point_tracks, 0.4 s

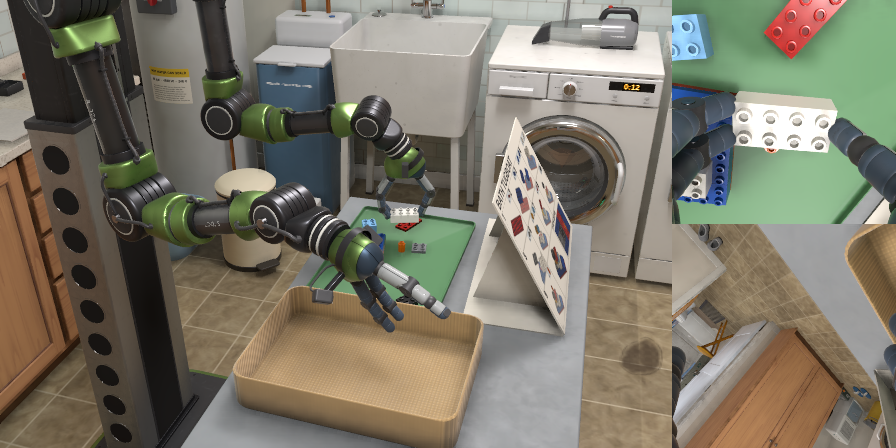R 108 125 1031, 71 69 13, -36 19 91, 126, tips 0 -75 146, 12 74 147, -12 74 147. L 155 -31 1673, 4 87 49, 100 0 -8, 57, tips 0 37 144, 12 -38 146, -12 -38 146. Base. Camera 1676, -3 -87 -49
0: (351.7, 253.6, 1.015)
1: (437.9, 308.2, 0.964)
2: (389.9, 317.1, 1.098)
3: (0.000, -0.075, 0.146)
4: (0.012, 0.074, 0.147)
5: (-0.012, 0.074, 0.147)
10: (403.8, 160.9, 1.613)
11: (420.9, 209.1, 1.670)
12: (386.5, 209.3, 1.676)
13: (0.000, 0.037, 0.144)
14: (0.012, -0.038, 0.146)
15: (-0.012, -0.038, 0.146)
base: (0.000, 0.000, 0.000)

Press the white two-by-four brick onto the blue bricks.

0: (351.9, 253.7, 1.015)
1: (438.2, 308.3, 0.964)
2: (390.1, 317.2, 1.098)
10: (368.5, 170.3, 1.578)
11: (383.3, 219.9, 1.632)
12: (355.2, 218.7, 1.642)
13: (0.000, 0.010, 0.138)
14: (0.012, -0.015, 0.142)
15: (-0.012, -0.015, 0.142)
